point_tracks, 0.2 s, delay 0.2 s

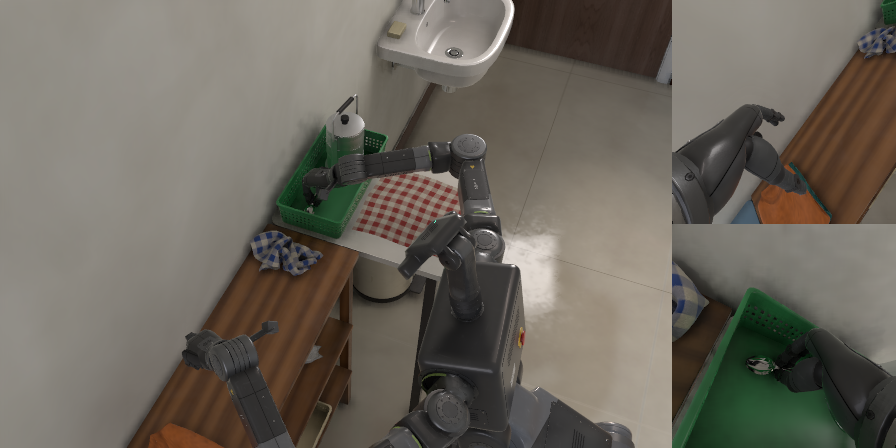R -61 -63 2236, -6 62 78, -80 -50 33, 0, tips 15 41 124, 24 52 126, 7 51 125, -10 41 61, -21 40 55. L -256 293 1654, -5 61 79, 67 61 -42, 96, tips 15 12 123, 23 -106 124, 7 -106 125, -10 -40 66, -22 -39 60. Base. Camera 1656, -1 -66 -75
0: (315.2, 172.0, 2.143)
1: (316.2, 202.3, 2.233)
2: (310.5, 198.8, 2.240)
3: (0.015, 0.041, 0.124)
4: (0.024, 0.052, 0.126)
5: (0.007, 0.051, 0.125)
6: (-0.010, 0.041, 0.061)
7: (-0.021, 0.040, 0.055)
10: (208.5, 334.6, 1.560)
11: (229.7, 382.5, 1.630)
12: (196.0, 344.6, 1.679)
13: (0.015, 0.012, 0.123)
14: (0.023, -0.106, 0.124)
15: (0.007, -0.106, 0.125)
16: (-0.010, -0.040, 0.066)
17: (-0.022, -0.039, 0.060)
base: (0.000, 0.000, 0.000)

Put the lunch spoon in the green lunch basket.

0: (315.2, 172.0, 2.143)
1: (319.7, 204.5, 2.229)
2: (307.1, 196.7, 2.244)
3: (0.015, 0.023, 0.124)
4: (0.024, 0.065, 0.125)
5: (0.007, 0.064, 0.125)
6: (-0.010, 0.040, 0.064)
7: (-0.022, 0.040, 0.058)
10: (208.4, 334.6, 1.560)
11: (229.6, 382.5, 1.630)
12: (195.9, 344.6, 1.679)
14: (0.023, -0.106, 0.125)
15: (0.006, -0.106, 0.125)
17: (-0.021, -0.039, 0.060)
